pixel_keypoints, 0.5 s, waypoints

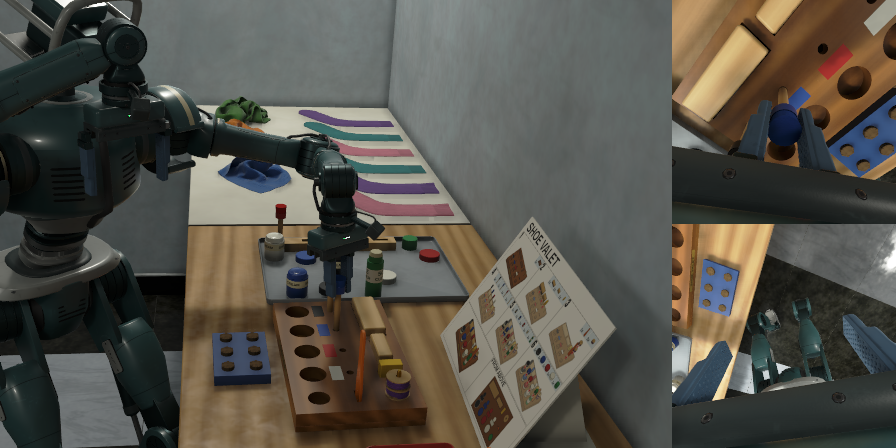R -318 -68 1309, -5 92 39, -75 22 -63, 110. L 5 120 1611, 1 95 33, -77 21 -60, 25. Base. Camera 859, 5 -92 -39

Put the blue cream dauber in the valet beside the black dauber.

R289318500 L501520506497611510505607501 B500500500
